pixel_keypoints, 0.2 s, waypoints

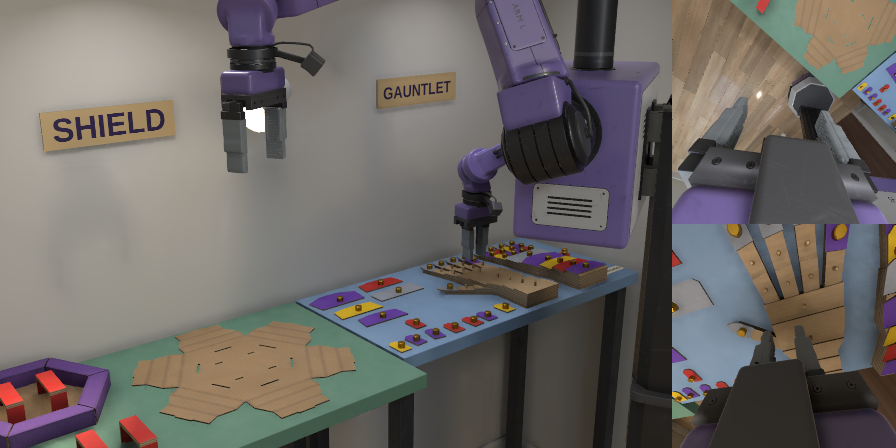R 333 68 1881, 2 96 29, 86 -16 48, 30. L -112 -96 1109, 2 96 28, 44 -26 86, 94. Base. Camera 687, -2 -96 -28

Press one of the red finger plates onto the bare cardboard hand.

R638481462628558462644552463 L417271500441388500399410500 B500500500
